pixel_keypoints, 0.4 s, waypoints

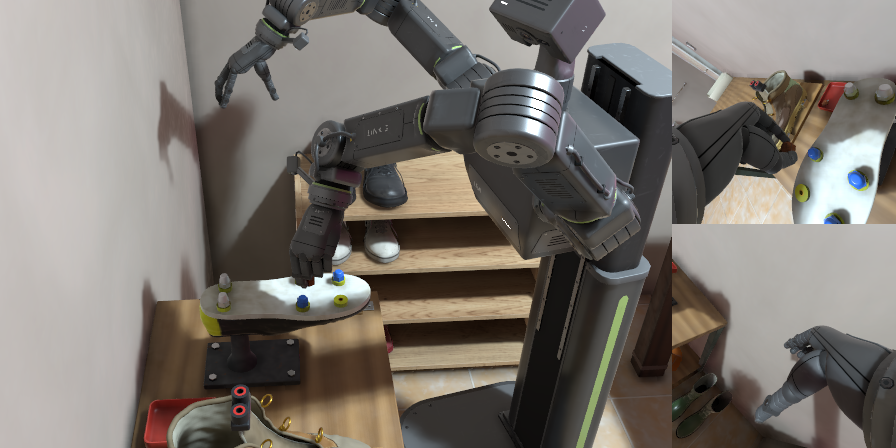R -164 -236 1429, 0 81 59, -96 16 -22, 81, tips 13 -10 103, 18 89 104, 3 90 105, -11 90 102, -24 88 86. L -42 79 1136, 0 79 61, 40 -56 72, 5, tips 13 -27 104, 13 -52 105, 5 -38 52, -8 -36 47, -18 -35 43. Base. Camera 963, 0 -81 -59

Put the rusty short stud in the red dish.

R408223500438308500386318500 L361554457374634465366647469t501488496i502514495m500500500r500500500l500500500 B500500500
